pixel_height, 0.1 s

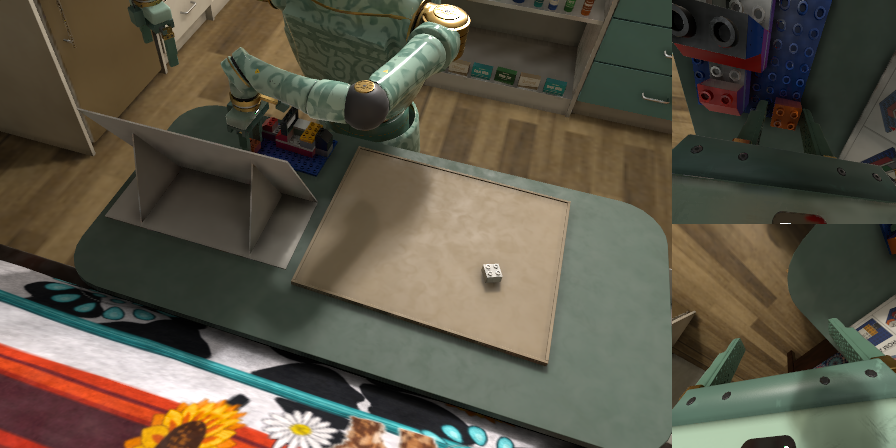R -393 774 1168, 0 100 0, 64 0 -77, 110. L -181 934 1023, 1 100 1, -40 1 -92, 42. Base. Camera 957, 2 77 64, 100 -2 0

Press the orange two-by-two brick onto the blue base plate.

R159048183 L251143023500500500502 B500500500
